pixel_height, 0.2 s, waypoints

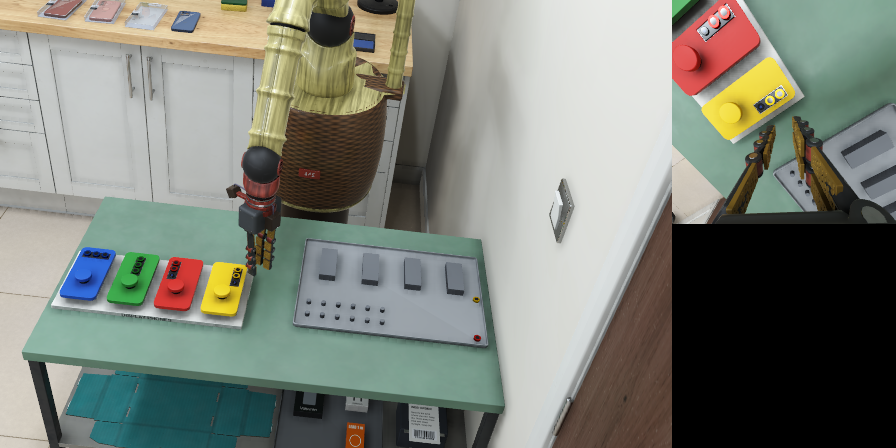R -77 1128 1259, -1 100 0, 58 0 81, 27. Base. Camera 1220, 6 62 78, 100 -9 0

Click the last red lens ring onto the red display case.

R300271092500463499500 B501499500
